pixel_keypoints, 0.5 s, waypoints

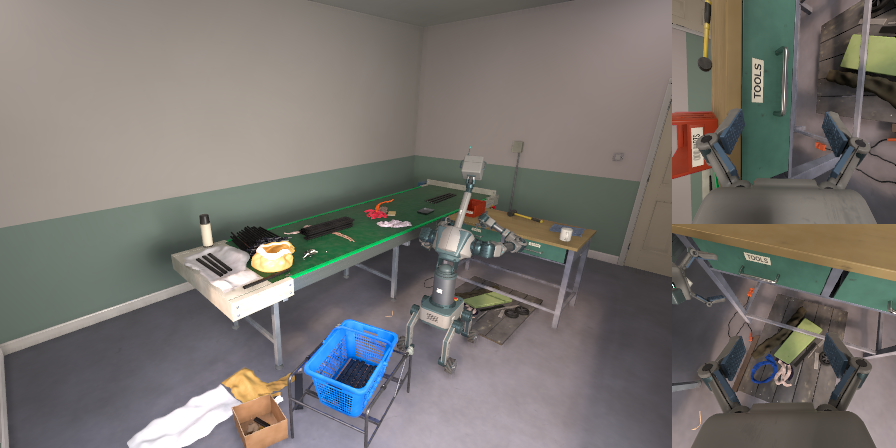R 1252 33 2970, 36 36 86, 89 14 -43, 96. L 1194 56 3277, 87 41 29, -40 91 -9, 96. Base. Camera 1236, -1 -94 -33

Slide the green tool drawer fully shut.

done
